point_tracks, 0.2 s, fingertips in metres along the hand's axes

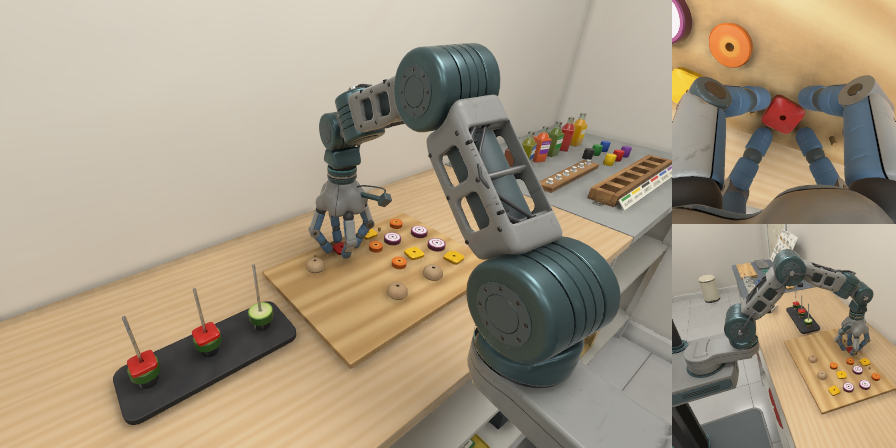R 13 44 860, 0 86 52, -96 15 -24, 43, tips 0 -31 158, 32 0 157, 0 31 158, -31 0 158. Base. Camera 516, -1 -86 -52
0: (340.9, 194.9, 0.799)
1: (353.8, 240.2, 0.868)
2: (327.3, 244.6, 0.853)
3 thumb: (0.000, -0.031, 0.158)
4 index: (0.032, 0.000, 0.157)
5 middle: (0.000, 0.031, 0.158)
6 ring: (-0.031, 0.000, 0.158)
base: (0.000, 0.000, 0.000)

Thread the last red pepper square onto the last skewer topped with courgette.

0: (341.5, 197.7, 0.802)
1: (354.3, 242.6, 0.871)
2: (327.8, 247.1, 0.856)
4 index: (0.031, 0.000, 0.157)
